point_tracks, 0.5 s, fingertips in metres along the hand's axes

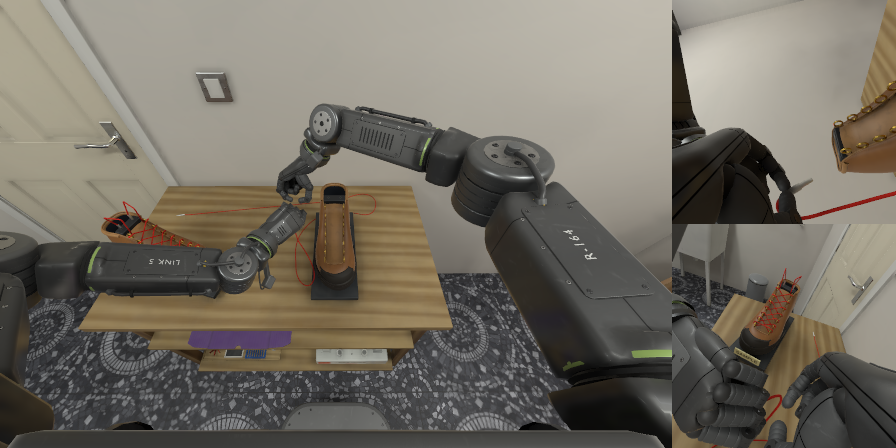R -93 -50 586, 4 84 54, -93 -15 32, 7, tips 15 26 90, 15 53 91, 6 36 62, -8 34 56, -18 33 50. L -109 -24 601, -12 -41 90, -87 48 10, 0, tips 15 -31 90, 16 -45 92, 6 -37 55, -9 -35 49, -18 -35 44. Base. Head 0 50. Camera 712, 0 -64 -77
0: (288.3, 151.1, 0.521)
1: (300.6, 202.6, 0.582)
2: (290.7, 201.1, 0.590)
3 thumb: (0.015, 0.026, 0.090)
4 index: (0.015, 0.053, 0.091)
5 middle: (0.006, 0.036, 0.062)
6 ring: (-0.008, 0.034, 0.056)
7 little: (-0.018, 0.033, 0.050)
10: (287.6, 235.6, 0.493)
11: (286.4, 215.1, 0.602)
12: (293.5, 211.1, 0.600)
13 thumb: (0.015, -0.031, 0.090)
14 index: (0.016, -0.045, 0.092)
15 middle: (0.006, -0.037, 0.055)
16 ring: (-0.009, -0.035, 0.049)
17 little: (-0.018, -0.035, 0.044)
base: (0.000, 0.000, 0.000)
head: (0.001, 0.874)

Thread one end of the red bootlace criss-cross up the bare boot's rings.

0: (313.4, 162.4, 0.537)
1: (314.4, 213.0, 0.593)
2: (306.1, 208.9, 0.605)
3 thumb: (0.015, 0.025, 0.090)
10: (277.8, 223.4, 0.486)
11: (286.7, 215.7, 0.605)
12: (292.0, 209.7, 0.602)
13 thumb: (0.015, -0.035, 0.088)
14 index: (0.017, -0.041, 0.090)
15 middle: (0.006, -0.038, 0.054)
16 ring: (-0.009, -0.036, 0.048)
17 little: (-0.018, -0.034, 0.044)
head: (-0.001, 0.873)
